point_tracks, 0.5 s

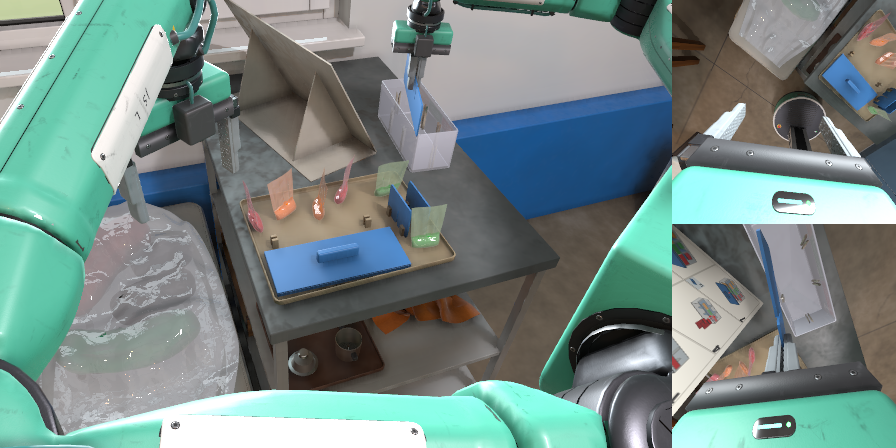R 161 -293 1105, -6 73 68, 100 3 5, 2. L -162 -44 581, -5 73 68, 66 -48 57, 110. Base. Camera 1530, 5 -73 -68
0: (422.5, 24.7, 1.024)
1: (407.6, 81.6, 1.105)
2: (418.1, 82.0, 1.106)
10: (167.6, 82.1, 0.499)
11: (232.1, 157.8, 0.618)
12: (133.4, 210.8, 0.544)
base: (0.000, 0.000, 0.000)

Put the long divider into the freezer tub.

0: (438.5, 19.9, 1.081)
1: (424.1, 74.8, 1.160)
2: (432.7, 74.1, 1.164)
10: (168.0, 81.6, 0.499)
11: (232.3, 157.4, 0.618)
12: (133.7, 210.2, 0.544)
